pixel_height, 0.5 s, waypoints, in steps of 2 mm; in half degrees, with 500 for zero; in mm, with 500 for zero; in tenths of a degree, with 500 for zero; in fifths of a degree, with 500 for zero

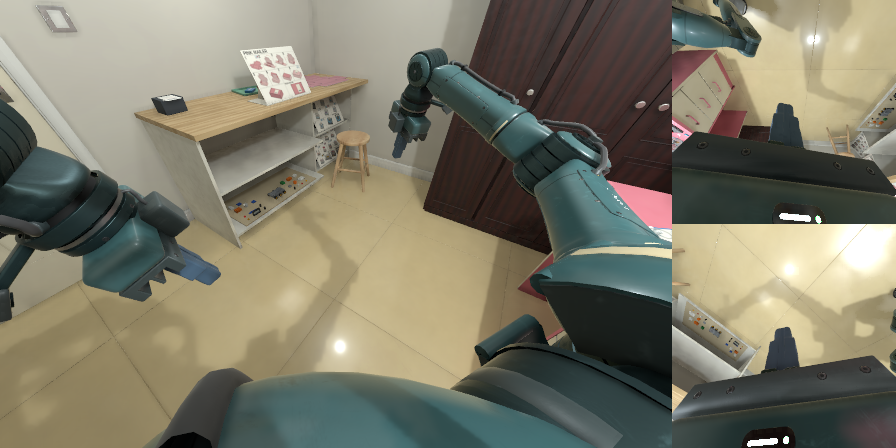R 172 272 601, -6 97 23, 30 24 -92, 0. L -168 243 174, 29 93 24, -64 0 77, 0. Base. Head -25 42. Camera 1183, 0 67 74, 100 0 0

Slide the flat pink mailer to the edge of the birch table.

R396152455500500500501 L206273470500500500501 B521477507
